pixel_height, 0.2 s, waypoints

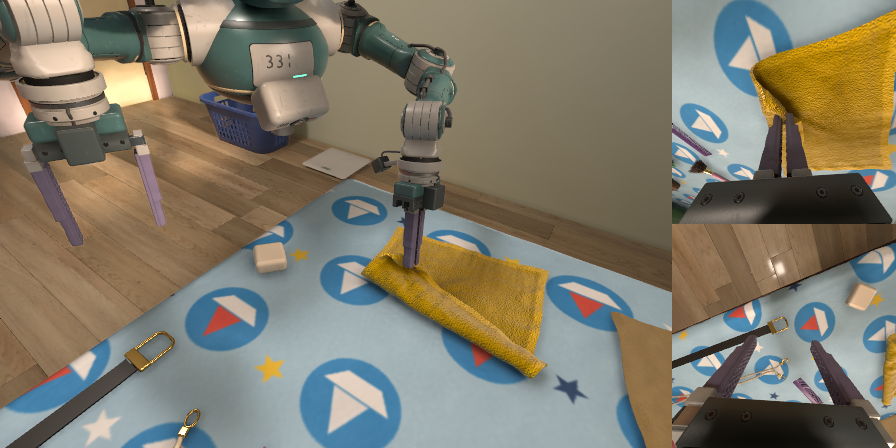R -258 262 357, 0 100 0, 88 0 47, 80. L 142 403 470, 2 96 -28, 69 19 70, 5. Camera 466, 2 58 82, 100 -3 0

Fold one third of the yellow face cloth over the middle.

R117223204 L407251062503482506495
